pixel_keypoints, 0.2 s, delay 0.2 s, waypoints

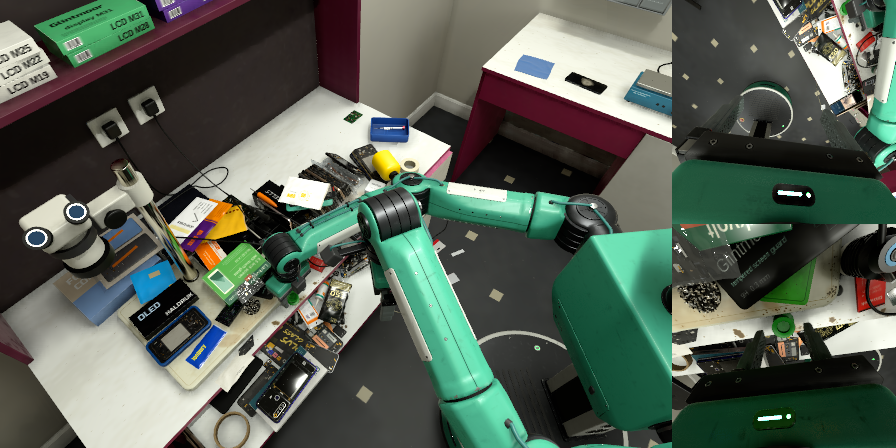R -114 189 1063, 3 59 80, 64 -63 44, 54. L 83 114 741, 3 60 80, -9 -80 60, 110. Camera 1089, -3 -60 -80

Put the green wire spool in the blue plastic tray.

R452576519448624518467594517 L548537500538546500549638500
